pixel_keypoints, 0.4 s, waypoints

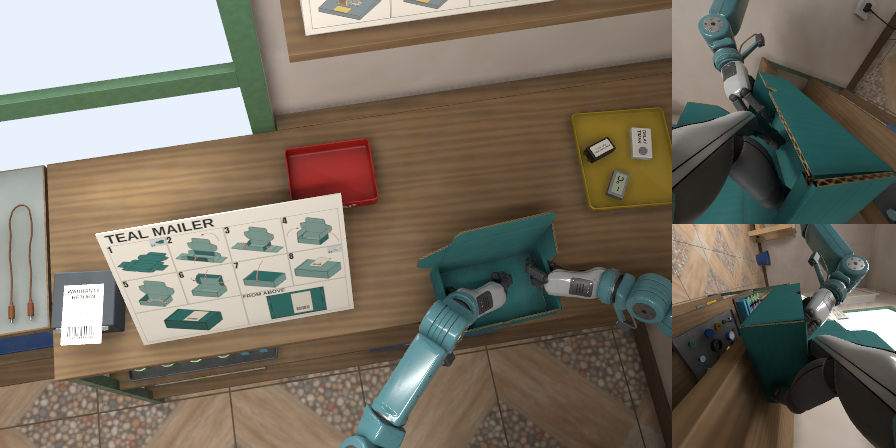R 409 83 1411, -27 -37 89, -96 8 -26, 4, tips 15 38 123, 27 54 123, 5 60 124. L 277 127 1409, -7 -19 98, -97 24 -3, 77, tips 10 0 123, 18 -92 125, 4 -93 125. Base. Camera 2196, 0 -31 -95

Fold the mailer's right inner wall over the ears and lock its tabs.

R730607504705560502696562504t505516494i494494497m500495498 L652621508613604507657588507t506498501i504501501m500501500 B500500500
